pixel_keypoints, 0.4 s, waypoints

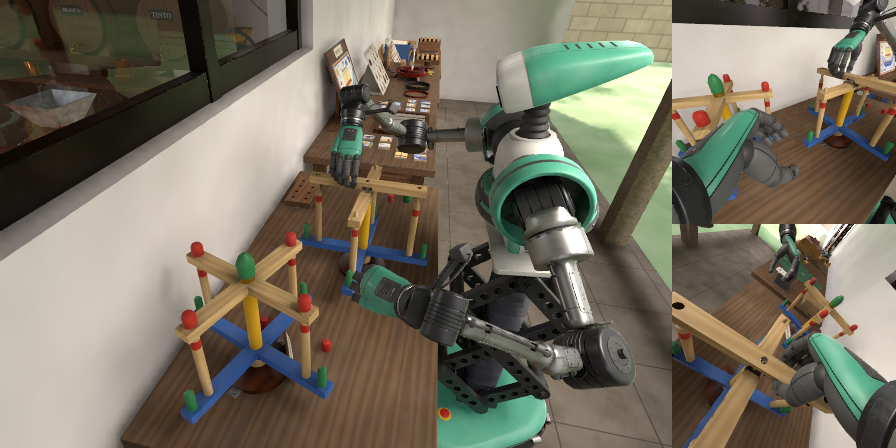R 47 -118 1044, 2 84 54, -21 54 -82, 24, tips 15 29 123, 21 69 125, 4 69 125, -12 69 122, -28 67 109. L 95 124 758, 13 29 95, 85 46 -26, 46, tips 15 -16 124, 21 -78 125, 4 -77 125, -13 -78 121, -28 -80 109. Base. Camera 774, 2 -83 -56

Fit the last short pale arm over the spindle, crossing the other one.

R517373507518434501515441512t500526490i500484495m500493498r500497499l500500500 L547578500562606500534582498t500500500m500500500r500500500l500500500 B500500500
